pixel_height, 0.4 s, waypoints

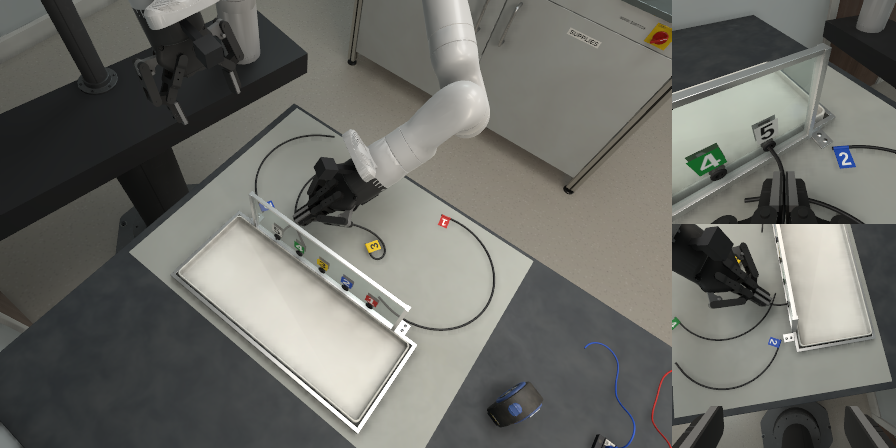R -152 479 469, 24 95 -20, -73 4 -68, 85. L 1 658 386, -74 62 -26, -33 0 94, 2. Camera 711, 7 87 49, 100 -8 0

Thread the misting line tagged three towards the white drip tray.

L305214053500500500498
